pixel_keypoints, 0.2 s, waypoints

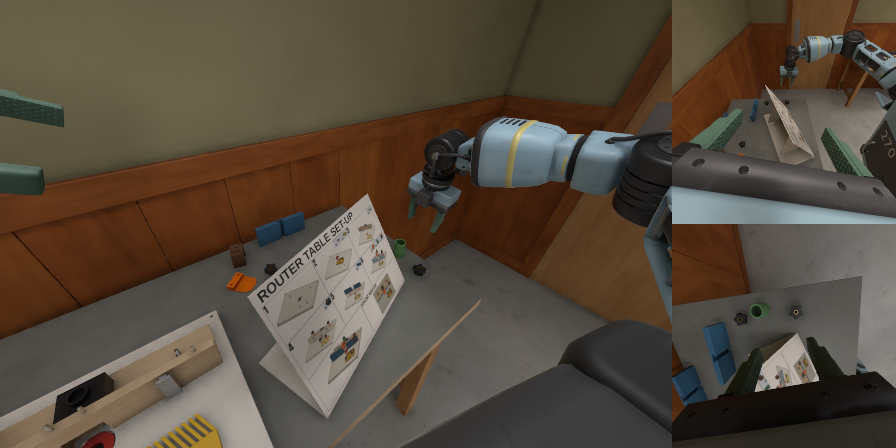R 235 -9 672, 0 71 70, 67 52 -53, 61. L -262 -72 216, 74 2 67, 49 66 -57, 110. Base. Camera 592, 0 -82 -57

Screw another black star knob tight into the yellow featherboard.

R598462569576503553599526547 L059295505183438503213331502 B500500500
